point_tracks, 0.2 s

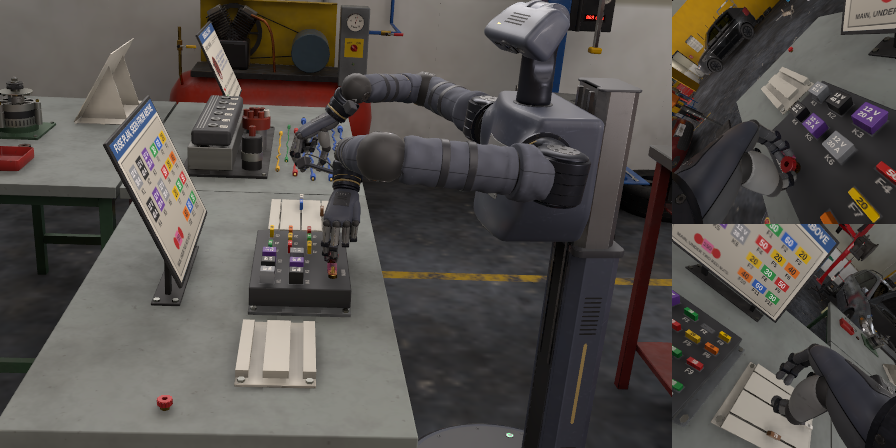R -63 -144 2019, -4 94 35, -100 -3 -5, 23, tips 14 28 124, 24 66 125, 6 65 125, -10 40 66, -22 39 60. L -8 61 1754, -5 93 35, 15 -34 93, 19, tips 14 -30 125, 24 -63 126, 6 -64 126, -10 -41 66, -21 -39 60. Base. Camera 1554, 5 -94 -35
0: (311.5, 117.7, 1.978)
1: (318.4, 165.4, 2.020)
2: (301.2, 164.8, 2.018)
3: (0.014, 0.028, 0.124)
4: (0.024, 0.066, 0.125)
5: (0.006, 0.065, 0.125)
6: (-0.010, 0.040, 0.066)
7: (-0.022, 0.039, 0.060)
10: (334.1, 198.8, 1.712)
11: (332.8, 248.0, 1.772)
12: (330.0, 254.7, 1.736)
13: (0.014, -0.030, 0.125)
14: (0.024, -0.063, 0.126)
15: (0.006, -0.064, 0.126)
16: (-0.010, -0.041, 0.066)
17: (-0.021, -0.039, 0.060)
base: (0.000, 0.000, 0.000)

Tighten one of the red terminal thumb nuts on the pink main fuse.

0: (311.7, 117.5, 1.978)
1: (318.6, 165.1, 2.020)
2: (301.5, 164.6, 2.018)
3: (0.015, 0.028, 0.124)
7: (-0.022, 0.039, 0.059)
10: (334.4, 198.9, 1.712)
11: (333.9, 249.6, 1.764)
12: (329.8, 253.1, 1.745)
13: (0.016, -0.045, 0.121)
14: (0.023, -0.057, 0.124)
15: (0.006, -0.059, 0.123)
16: (-0.010, -0.041, 0.063)
17: (-0.020, -0.040, 0.058)
